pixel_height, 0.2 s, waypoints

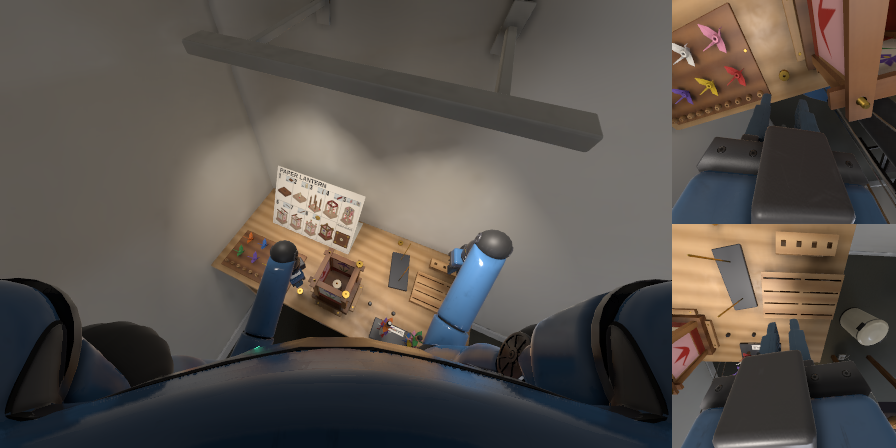R 393 708 269, 6 99 9, 98 -3 -22, 18. L -148 810 273, 0 100 0, 58 0 -82, 36. Base. Camera 965, 0 84 54, 100 0 0

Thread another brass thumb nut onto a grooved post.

R454269257 L297286067500499500500 B500500500
